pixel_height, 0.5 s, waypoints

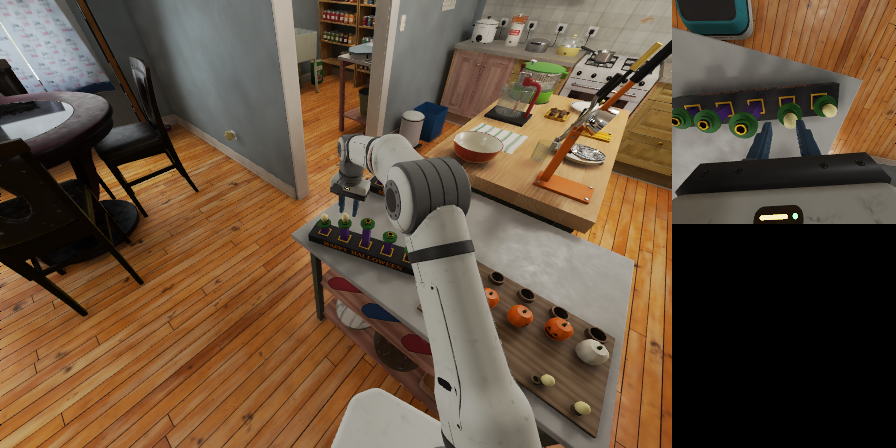R 40 571 636, -2 100 1, -92 -2 40, 34. Base. Camera 745, 0 71 71, 100 0 0

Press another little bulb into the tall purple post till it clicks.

R396242163499500499504 B500500500
